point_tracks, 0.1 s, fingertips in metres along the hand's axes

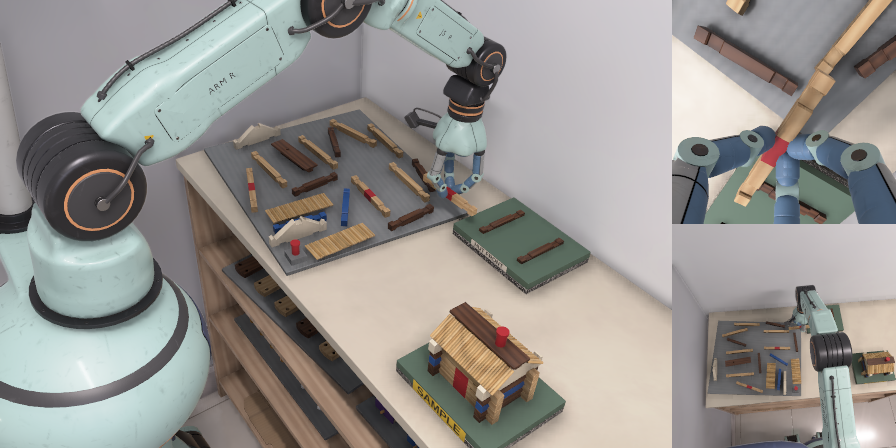R 208 -66 1286, -7 80 59, 81 -30 50, 7, tips 0 -16 147, 6 7 144, -7 7 144. Base. Camera 828, 0 -78 -63
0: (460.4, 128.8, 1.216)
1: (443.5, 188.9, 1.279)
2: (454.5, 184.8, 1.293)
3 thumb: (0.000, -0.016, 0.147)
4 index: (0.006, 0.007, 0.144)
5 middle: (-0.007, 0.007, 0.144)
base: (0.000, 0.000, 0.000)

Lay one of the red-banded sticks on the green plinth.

0: (484.7, 138.7, 1.189)
1: (468.0, 199.4, 1.254)
2: (476.1, 196.3, 1.264)
3 thumb: (0.000, -0.003, 0.141)
4 index: (-0.001, 0.000, 0.139)
5 middle: (0.000, 0.000, 0.139)
